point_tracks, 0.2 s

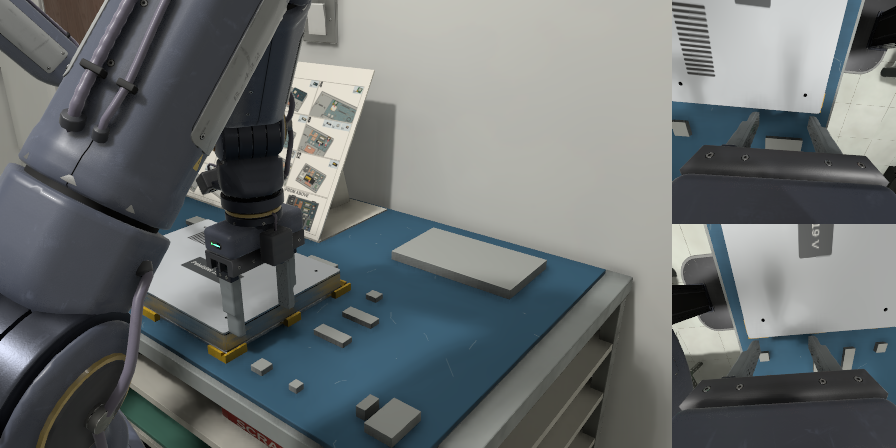R -89 104 732, 3 92 38, 66 -31 69, 70. L -335 25 933, 1 92 39, -65 30 -70, 70. Base. Camera 431, -2 -92 -39
0: (253.3, 216.6, 0.686)
1: (232.4, 324.9, 0.702)
2: (287.7, 294.8, 0.763)
10: (103.2, 164.2, 0.887)
11: (88.3, 249.1, 0.902)
12: (141.4, 230.3, 0.964)
base: (0.000, 0.000, 0.000)

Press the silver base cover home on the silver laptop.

0: (257.4, 206.1, 0.701)
1: (236.7, 312.4, 0.716)
2: (290.6, 283.8, 0.778)
10: (116.2, 158.7, 0.889)
11: (101.2, 243.7, 0.904)
12: (153.4, 225.2, 0.966)
